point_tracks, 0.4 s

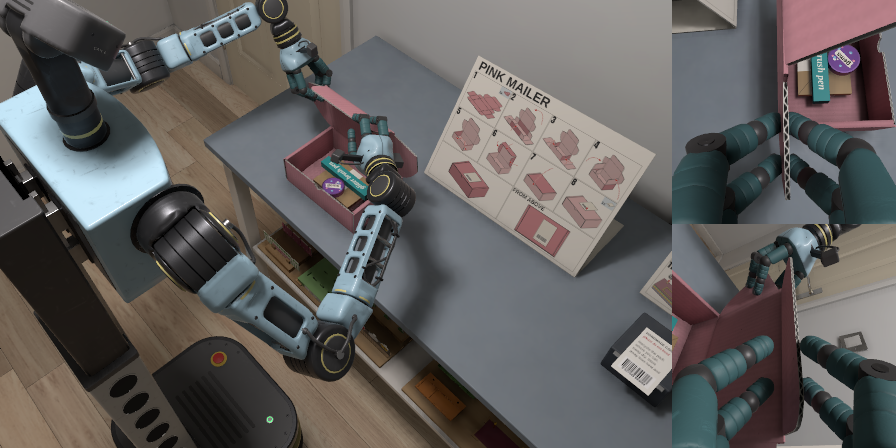R 54 -195 1323, -20 -65 73, 23 -76 -61, 19, tips 19 -15 131, 19 20 131, -19 18 131, -19 -16 131. L -41 -298 1497, 45 78 44, -74 60 -31, 0, tips 19 5 130, 19 -7 130, -19 -6 130, -19 6 130. Base. Camera 1981, -4 -60 -80
0: (376.3, 161.5, 1.235)
1: (359.1, 135.4, 1.335)
2: (364.1, 119.2, 1.311)
3: (0.019, -0.015, 0.131)
4: (0.019, 0.020, 0.131)
5: (-0.019, 0.018, 0.131)
6: (-0.019, -0.016, 0.131)
10: (292.6, 47.2, 1.443)
11: (314.1, 96.3, 1.493)
12: (320.6, 91.6, 1.500)
13: (0.019, 0.005, 0.130)
14: (0.019, -0.007, 0.130)
15: (-0.019, -0.006, 0.130)
16: (-0.019, 0.006, 0.130)
base: (0.000, 0.000, 0.000)

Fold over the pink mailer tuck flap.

0: (387.5, 169.0, 1.183)
1: (365.2, 148.0, 1.288)
2: (374.5, 126.1, 1.263)
3: (0.019, -0.023, 0.131)
4: (0.019, 0.024, 0.131)
5: (-0.019, 0.023, 0.132)
6: (-0.019, -0.024, 0.131)
10: (292.7, 47.2, 1.442)
11: (314.1, 96.3, 1.492)
12: (320.6, 91.6, 1.498)
13: (0.018, -0.020, 0.113)
14: (0.019, 0.029, 0.102)
15: (-0.019, 0.028, 0.102)
16: (-0.019, -0.028, 0.103)
